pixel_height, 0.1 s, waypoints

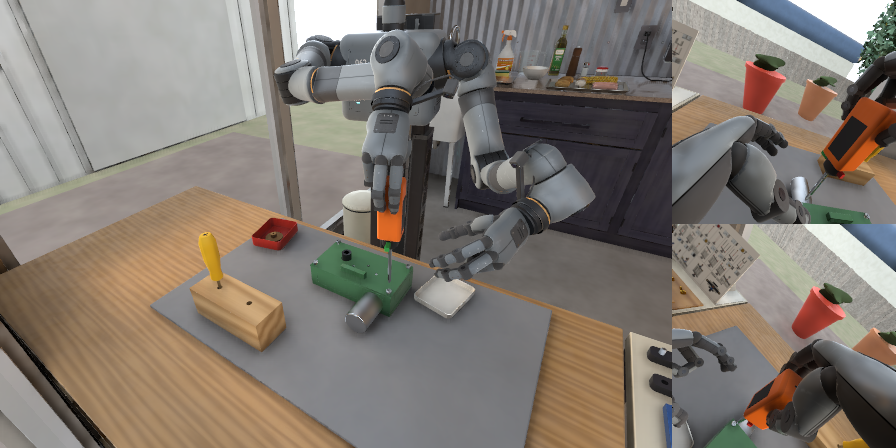R 81 269 514, 1 100 0, -33 1 -94, 36, tips 17 20 123, 26 73 125, 6 73 125, -14 43 56. L 172 364 488, -82 50 29, 34 0 94, 79, tips 17 1 124, 28 -95 125, 6 -95 125, -13 -40 66. Camera 548, -2 53 85, 100 4 0

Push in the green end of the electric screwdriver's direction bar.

R391195280500500500486t505531491i499483496m500484495r500500500 L439248185500500500501t500500500i500500500m500500500r500500500
